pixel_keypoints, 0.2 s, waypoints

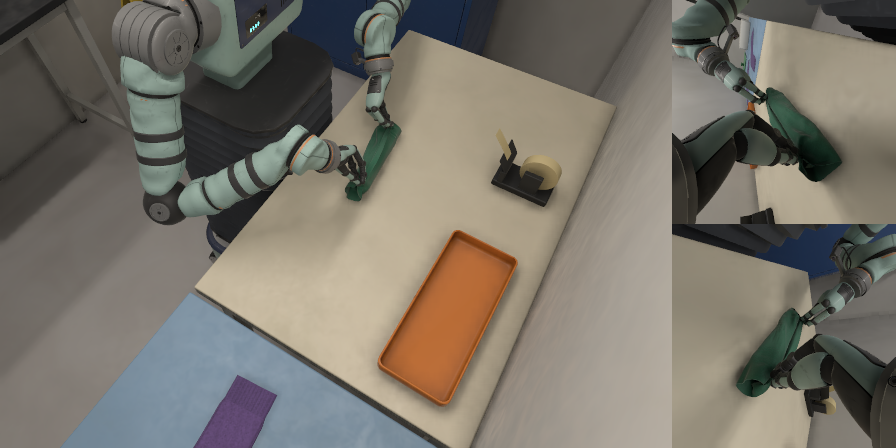R 47 -97 1040, 46 64 62, 45 -77 46, 0, tips 12 35 105, 19 42 105, 3 39 106. L 119 -235 1123, 47 62 63, 39 -79 48, 0, tips 12 -34 106, 19 -41 105, 4 -37 105. Base. Camera 883, -1 -52 -85

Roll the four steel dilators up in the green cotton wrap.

R495370500519437500523427500t508544470i496472482m502485490 L528287500t508455470i495529482m502513491
